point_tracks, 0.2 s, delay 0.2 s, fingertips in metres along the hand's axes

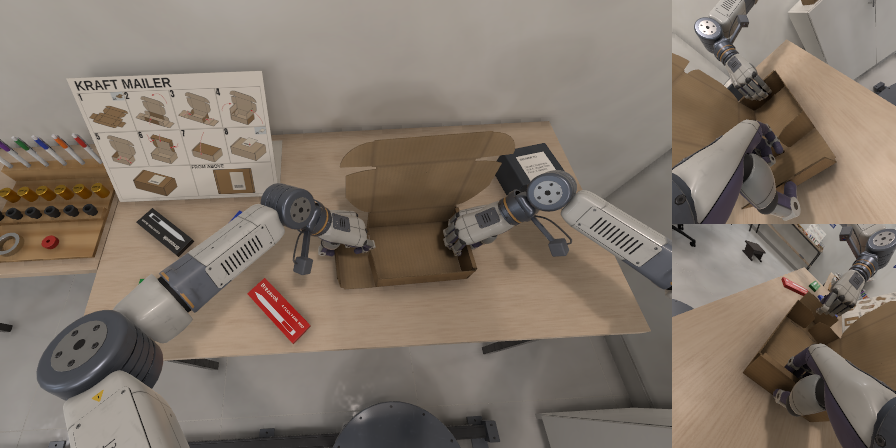R 293 57 751, 1 47 88, -99 14 -6, 4, tips 15 39 124, 21 58 125, 4 58 124, -12 61 121, -28 58 109. L 24 64 722, 0 46 89, -100 8 -4, 28, tips 15 -13 110, 17 -69 108, 6 -44 74, -10 -40 66, -21 -39 59. Base. Camera 728, -2 -47 -88
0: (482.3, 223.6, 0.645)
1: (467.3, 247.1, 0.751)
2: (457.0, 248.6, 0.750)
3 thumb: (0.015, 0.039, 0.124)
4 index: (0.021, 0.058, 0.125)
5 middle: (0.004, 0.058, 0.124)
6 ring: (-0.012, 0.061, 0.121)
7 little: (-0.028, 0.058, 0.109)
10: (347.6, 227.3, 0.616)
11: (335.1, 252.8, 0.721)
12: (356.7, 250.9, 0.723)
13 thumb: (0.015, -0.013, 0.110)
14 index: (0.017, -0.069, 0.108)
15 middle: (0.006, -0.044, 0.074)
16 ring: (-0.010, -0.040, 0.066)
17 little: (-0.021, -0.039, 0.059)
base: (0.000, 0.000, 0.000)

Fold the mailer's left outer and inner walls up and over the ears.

0: (482.2, 223.7, 0.645)
1: (466.3, 247.2, 0.752)
2: (457.9, 248.5, 0.751)
3 thumb: (0.016, 0.052, 0.119)
4 index: (0.021, 0.050, 0.122)
10: (349.6, 227.3, 0.618)
11: (333.7, 252.8, 0.721)
12: (353.5, 251.6, 0.726)
14 index: (0.018, -0.061, 0.108)
